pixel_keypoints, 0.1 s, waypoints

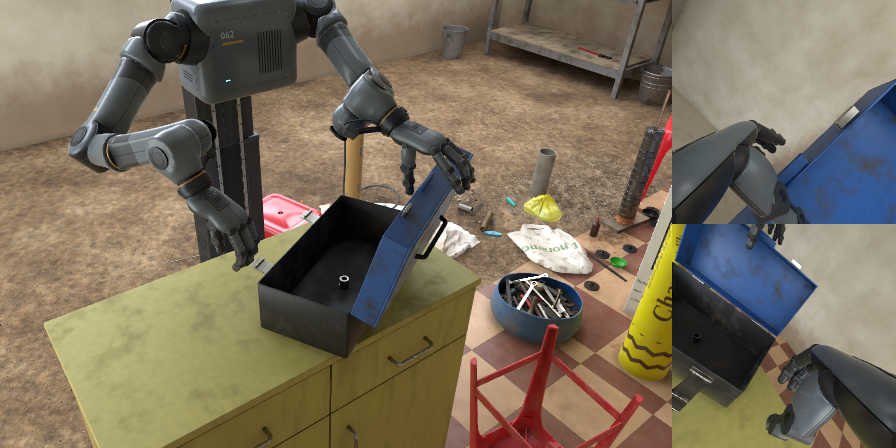R -195 53 1110, -3 83 56, 87 29 -39, 43, tips 17 17 123, 26 77 125, 6 77 125, -15 77 121. L 191 -71 1125, 31 89 32, -75 2 67, 96, tips 17 13 122, 29 -106 123, 6 -107 125, -18 -107 121. Camera 884, 2 -83 -55

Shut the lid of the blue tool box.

R391460499384533498408546500t500500500i500500500m500500500r500500500 L582358501573448500625443500t500500501i500500500m500499500r500500500
